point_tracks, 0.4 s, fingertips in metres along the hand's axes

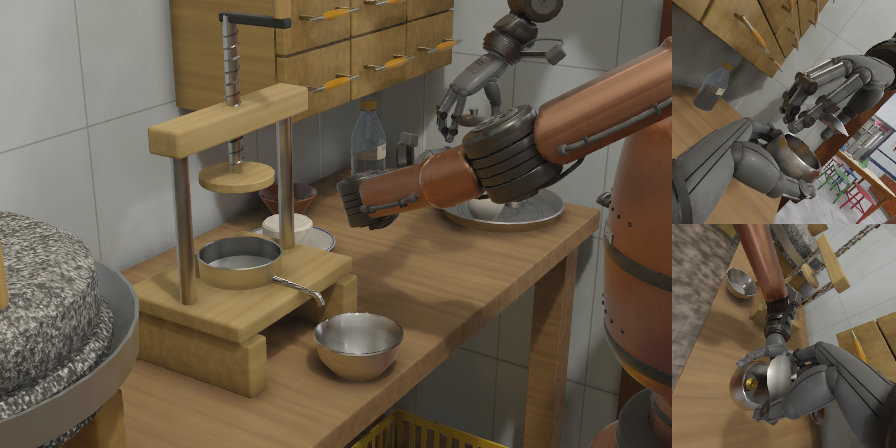R 213 -145 1511, 5 90 43, -94 19 -29, 67, tips 12 2 105, 17 84 106, 3 80 106, -11 79 102. L 211 -97 1527, 99 -6 14, 15 36 -92, 59, tips 13 -1 105, 18 -72 105, 3 -73 105, -10 -67 102. Camera 647, -1 -93 -36
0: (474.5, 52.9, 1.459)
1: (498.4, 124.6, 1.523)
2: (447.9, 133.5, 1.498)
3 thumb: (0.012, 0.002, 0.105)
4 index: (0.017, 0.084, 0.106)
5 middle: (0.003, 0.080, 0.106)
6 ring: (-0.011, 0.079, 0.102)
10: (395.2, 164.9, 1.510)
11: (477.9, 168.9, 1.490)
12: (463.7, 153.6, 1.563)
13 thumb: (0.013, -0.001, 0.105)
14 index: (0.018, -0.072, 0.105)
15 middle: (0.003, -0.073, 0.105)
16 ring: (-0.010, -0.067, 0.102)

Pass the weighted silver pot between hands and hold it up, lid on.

0: (473.8, 62.7, 1.462)
1: (497.7, 133.7, 1.526)
2: (447.4, 142.9, 1.501)
3 thumb: (0.013, 0.002, 0.105)
4 index: (0.018, 0.087, 0.104)
6 ring: (-0.011, 0.080, 0.102)
10: (395.1, 164.8, 1.510)
11: (476.5, 167.3, 1.497)
12: (464.9, 154.9, 1.556)
13 thumb: (0.013, -0.029, 0.104)
14 index: (0.017, -0.055, 0.103)
15 middle: (0.003, -0.063, 0.103)
16 ring: (-0.010, -0.064, 0.102)
